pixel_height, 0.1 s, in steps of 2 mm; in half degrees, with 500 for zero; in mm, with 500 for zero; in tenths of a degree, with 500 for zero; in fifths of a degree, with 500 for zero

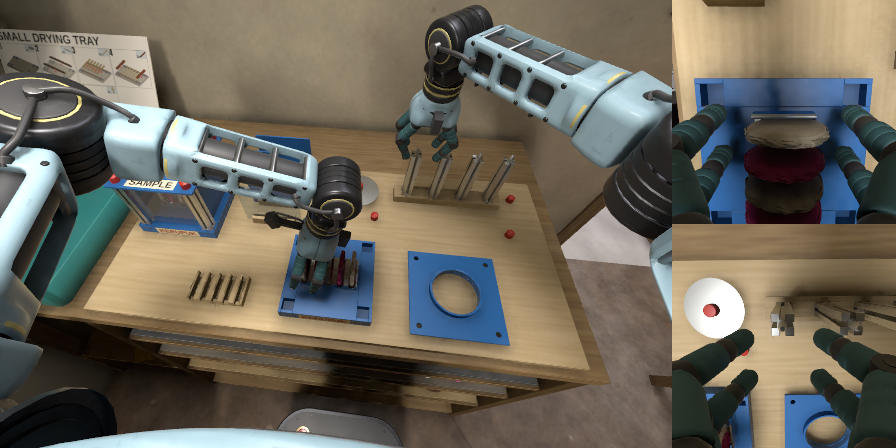R 174 412 488, 2 99 14, 99 0 -12, 43, tips 19 -30 131, 19 30 131, -19 30 131, -19 -30 131. L -53 520 286, -25 97 4, 12 -1 99, 86, tips 19 51 131, 19 -51 131, -19 -51 131, -19 50 131. Base. Head 7 54. Camera 1462, 0 81 59, 100 0 0

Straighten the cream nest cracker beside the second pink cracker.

R421147525500500500501t500499500i500500500m500500500r500500500 L306260472500500500501t500500500i500500500m500500500r500501500 B500500500
